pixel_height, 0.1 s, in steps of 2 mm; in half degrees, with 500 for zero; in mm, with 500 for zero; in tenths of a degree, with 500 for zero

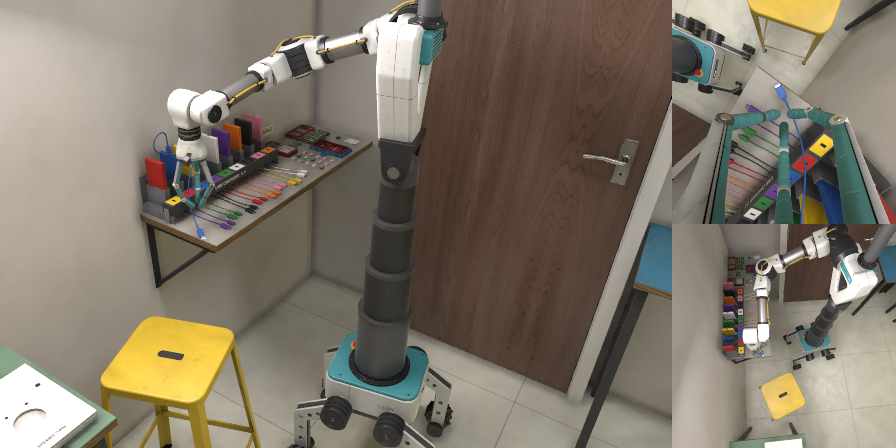R -366 820 1437, 1 100 0, -90 1 44, 13, tips 0 -13 199, 11 6 200, -11 6 199. Base. Camera 1737, 2 52 85, 100 -4 0

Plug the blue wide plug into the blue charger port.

R196214438499502500499t500500499i500500499m500500500 B500500500
